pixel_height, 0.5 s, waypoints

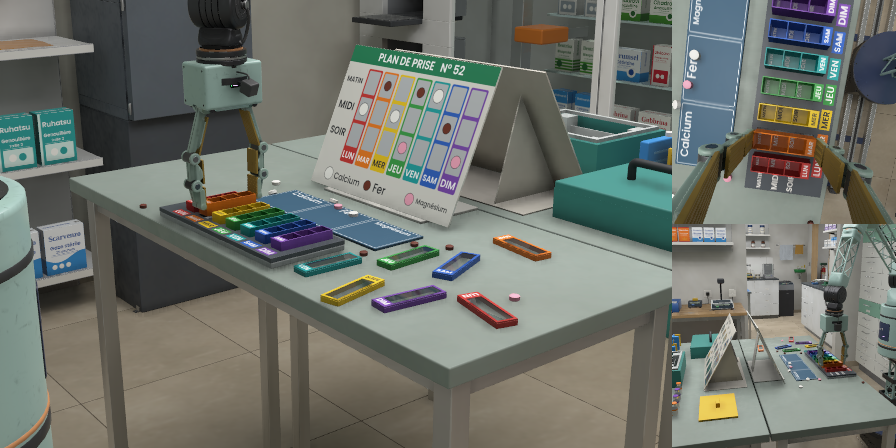R -204 490 1758, 0 100 0, -79 0 -61, 105. Base. Camera 546, 0 30 95, 100 1 0

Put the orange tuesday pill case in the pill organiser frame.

R227196047500500500491 B500500500
